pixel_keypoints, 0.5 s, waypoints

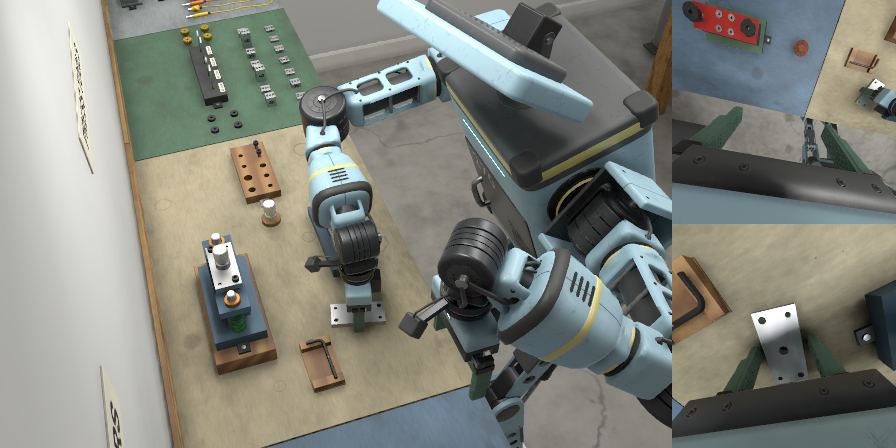R 43 176 1450, 3 69 72, -5 -72 69, 65. L 171 183 1005, 4 69 72, -30 -68 67, 110. Base. Camera 2060, -4 -69 -72

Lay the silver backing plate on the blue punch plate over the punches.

R520572500522648506519612494 L628615500 B500500500
